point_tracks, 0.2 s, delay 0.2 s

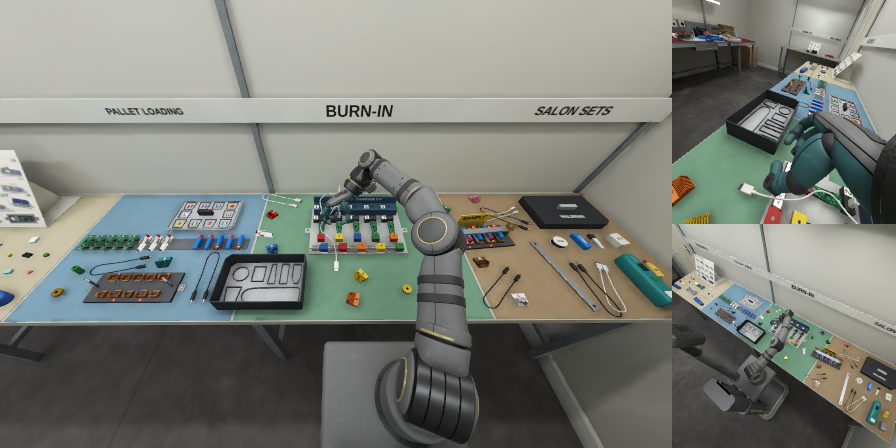R 0 5 703, 0 96 27, -100 0 0, 16, tips 14 19 90, 14 60 91, 6 36 62. Base. Head 0 48. Camera 698, 0 -67 -74
0: (335.1, 186.0, 0.671)
1: (340.8, 224.5, 0.703)
2: (329.3, 224.5, 0.704)
3: (0.014, 0.019, 0.090)
4: (0.014, 0.060, 0.091)
5: (0.006, 0.036, 0.062)
base: (0.000, 0.000, 0.000)
head: (0.000, 0.839)

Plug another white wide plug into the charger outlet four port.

0: (335.2, 189.3, 0.680)
1: (340.9, 227.1, 0.713)
2: (329.4, 227.1, 0.713)
5: (0.006, 0.037, 0.062)
